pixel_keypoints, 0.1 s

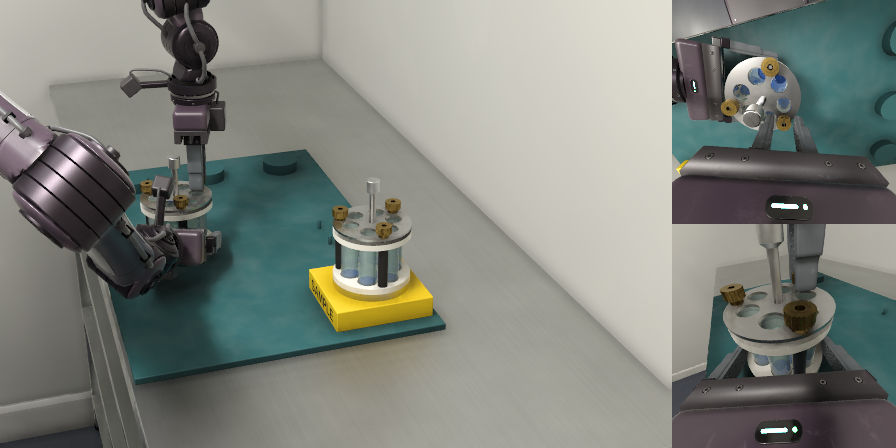R -233 20 1576, 5 -10 99, 100 3 -5, 103. L -204 -70 1572, 0 90 44, -2 -44 90, 27. Base. Camera 748, 0 -90 -44

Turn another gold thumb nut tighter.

R325534500305517499380521500 L357296495361403495361422495 B500500500
